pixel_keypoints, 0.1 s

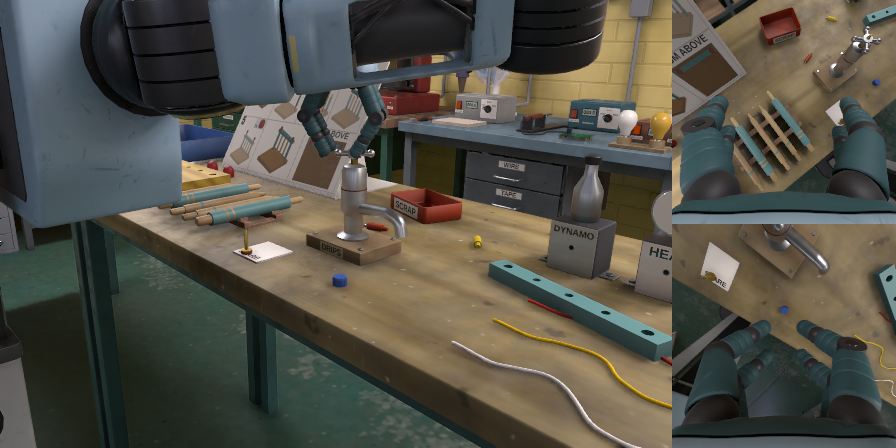R 9 -103 742, -1 95 30, 98 7 -20, 26, tips 19 -21 132, 19 21 131, -19 20 131, -19 -20 131. L -163 -252 997, 58 76 29, 9 30 -95, 112, tips 19 66 131, 19 -66 131, -19 -66 131, -19 66 131. Base. Camera 1174, 1 -95 -30

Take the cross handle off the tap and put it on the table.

R508224597496355600519358584t500500500i500500500m500500500r500500500 L361194502403286501409279501 B500500500
